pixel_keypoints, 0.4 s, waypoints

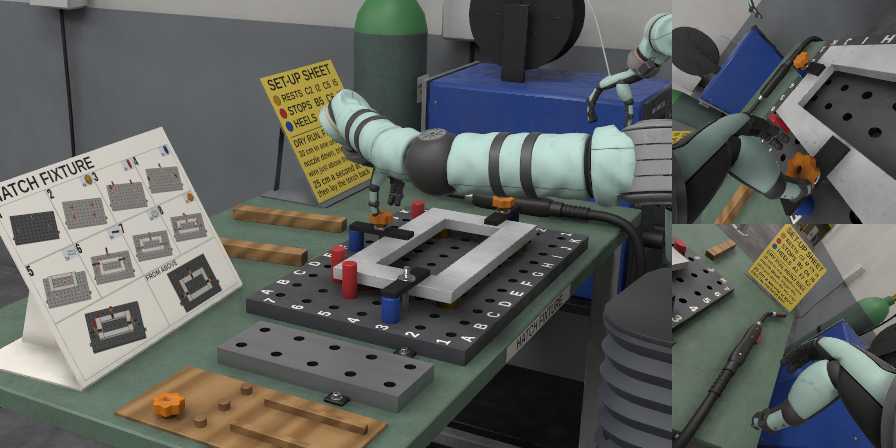R 543 -206 2006, 0 95 32, -74 -21 64, 64, tips 13 1 104, 18 78 105, 3 77 105. L 85 -34 1785, 1 94 33, -57 28 -78, 51, tips 14 -9 105, 20 -73 105, 6 -74 105. Base. Camera 623, 0 -95 -32

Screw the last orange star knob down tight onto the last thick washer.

R776254500790349500752340500t500499500i500500500 L547357497535464496558448498t498504500i500499500m500500500 B500500500
